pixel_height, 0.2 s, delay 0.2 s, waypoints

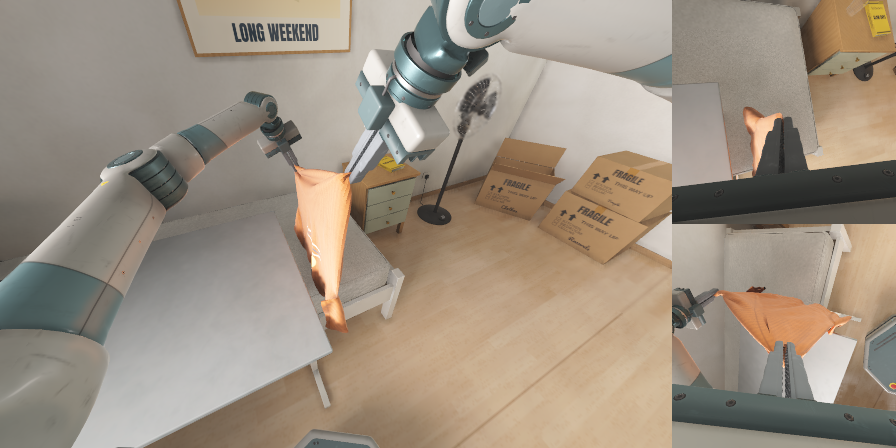R 33 188 358, -30 85 43, 37 52 -77, 5. L -151 383 778, 20 88 42, 85 -38 37, 3. Base. Camera 660, 0 65 76, 100 0 0

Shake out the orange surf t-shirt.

R343224394478498504498 L293191196490502511497 B500500500
